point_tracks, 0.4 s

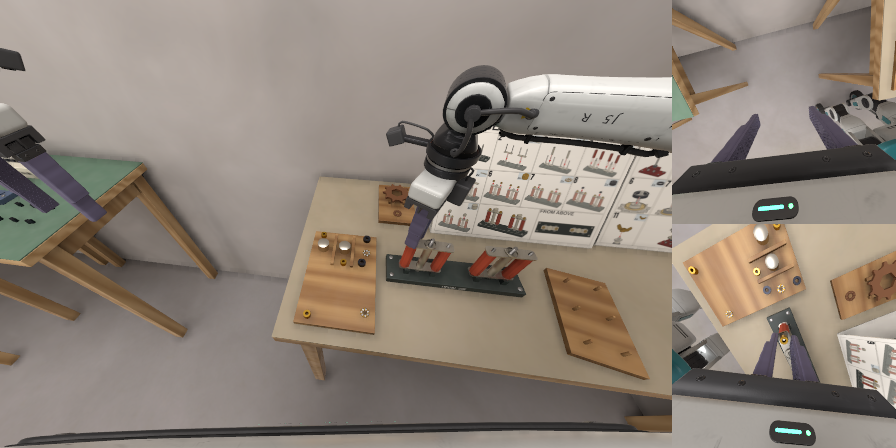R 164 25 459, 0 66 75, 63 -58 51, 23. L -459 -28 385, 0 66 75, 98 15 -13, 92. Base. Head -1 48. Camera 497, 0 -67 -75
0: (434.2, 190.2, 0.369)
1: (409.9, 242.0, 0.448)
2: (419.4, 229.2, 0.470)
10: (-13.1, 141.3, 0.295)
11: (95.3, 211.3, 0.378)
12: (41.9, 202.1, 0.393)
base: (0.000, 0.000, 0.000)
head: (-0.016, 0.842)

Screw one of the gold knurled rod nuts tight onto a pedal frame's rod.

0: (434.2, 190.3, 0.369)
1: (412.5, 238.4, 0.454)
2: (416.9, 232.5, 0.464)
10: (-13.1, 141.4, 0.295)
11: (95.3, 211.4, 0.378)
12: (41.9, 202.2, 0.393)
